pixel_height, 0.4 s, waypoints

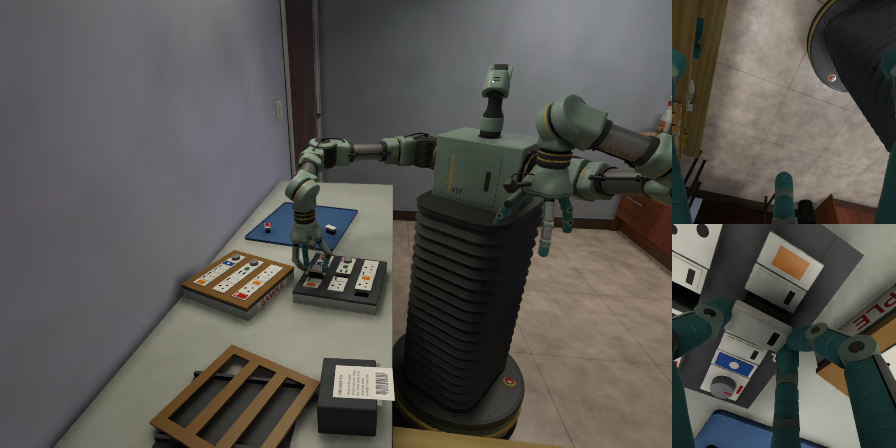R -89 579 932, 2 100 -2, -96 3 26, 28, tips 0 -49 148, 6 6 144, -6 7 145. L 428 363 716, 0 100 0, -70 0 72, 142, tips 0 82 147, 71 -41 147, -71 -41 147. Base. Camera 658, -1 43 90, 100 1 0

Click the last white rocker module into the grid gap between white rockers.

R308272056500500500485t500522496i488489491m511489491 L535231295 B500500500
